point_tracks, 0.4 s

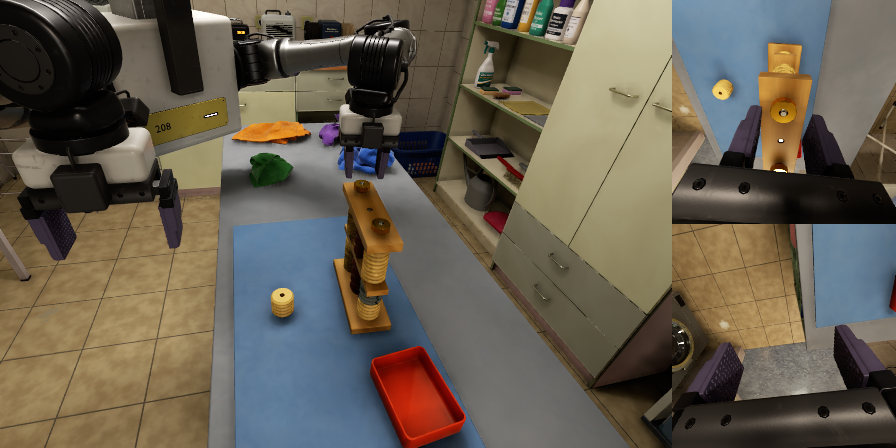R -223 10 375, -5 82 58, 97 -10 23, 94. L 50 -99 643, -6 81 58, 100 1 8, 44. Camera 553, 5 -81 -58
0: (76.9, 118.7, 0.305)
1: (55.3, 239.0, 0.362)
2: (177.6, 227.4, 0.388)
10: (371.0, 98.2, 0.573)
11: (381.3, 167.4, 0.645)
12: (345.1, 166.5, 0.640)

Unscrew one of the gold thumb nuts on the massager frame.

0: (76.8, 118.8, 0.305)
1: (55.2, 239.0, 0.362)
2: (177.5, 227.6, 0.387)
10: (369.3, 107.9, 0.582)
11: (379.8, 175.0, 0.654)
12: (344.1, 174.2, 0.649)
